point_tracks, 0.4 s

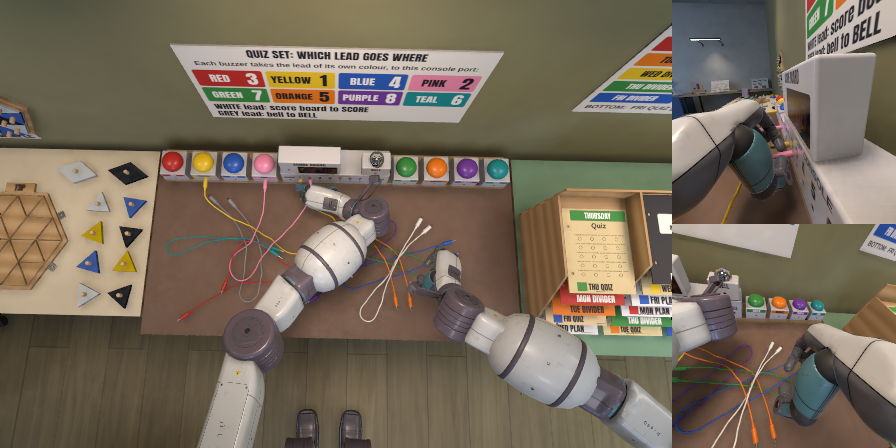R 230 127 1075, -28 21 94, 52 -79 33, 10, tips 24 37 133, 26 80 136, 9 54 92. L -79 -114 1235, -37 -34 87, 92 1 39, 1, tips 23 -43 133, 27 -72 137, 9 -56 79. Base. Camera 1236, 1 -22 -98
0: (446.5, 266.1, 0.963)
1: (419.6, 276.0, 1.070)
2: (424.7, 266.6, 1.080)
3: (0.024, 0.037, 0.133)
4: (0.026, 0.080, 0.136)
5: (0.009, 0.054, 0.092)
10: (322.3, 196.6, 1.131)
11: (312.0, 185.5, 1.239)
12: (305.6, 185.2, 1.231)
13: (0.023, -0.043, 0.133)
14: (0.027, -0.072, 0.137)
15: (0.009, -0.056, 0.079)
base: (0.000, 0.000, 0.000)

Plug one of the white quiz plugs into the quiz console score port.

0: (446.5, 266.1, 0.963)
1: (419.5, 276.0, 1.070)
2: (424.7, 266.5, 1.080)
5: (0.009, 0.054, 0.093)
10: (323.1, 204.4, 1.099)
11: (314.2, 192.3, 1.209)
12: (304.3, 191.9, 1.197)
13: (0.024, -0.036, 0.133)
14: (0.026, -0.081, 0.136)
15: (0.009, -0.054, 0.090)
